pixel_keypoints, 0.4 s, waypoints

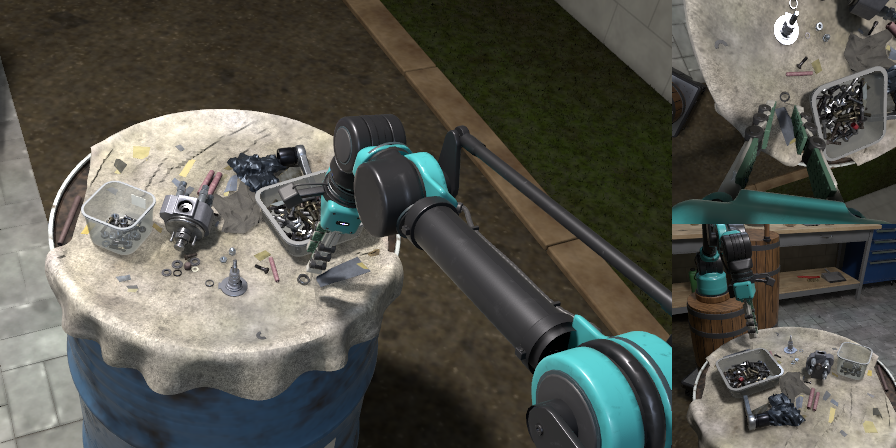R -29 44 1293, -28 58 77, 1 -80 60, 26. Camera 1009, 11 -72 -69

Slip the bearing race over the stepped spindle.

R506470517474558509485528512
